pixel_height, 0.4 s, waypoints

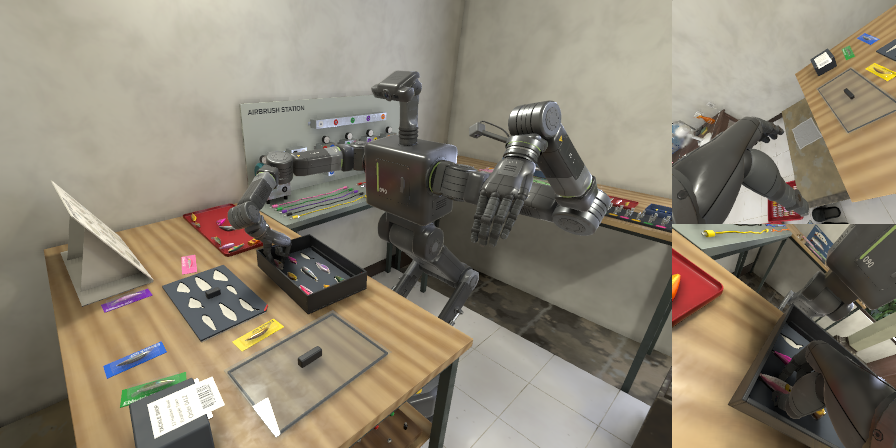R -191 599 1040, 0 100 0, 82 0 58, 8, tips 15 30 124, 15 62 126, 7 45 63, -10 42 56, -22 40 51. L 303 296 647, 0 100 0, 65 0 76, 96, tips 15 12 123, 21 -106 124, 4 -106 125, -13 -107 122, -28 -104 102. Base. Camera 625, 0 41 91, 100 0 0

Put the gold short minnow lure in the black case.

R277259033500500500503t501498500i499503500m500500500r500500500l501500500 L488227330500500500500 B500500500
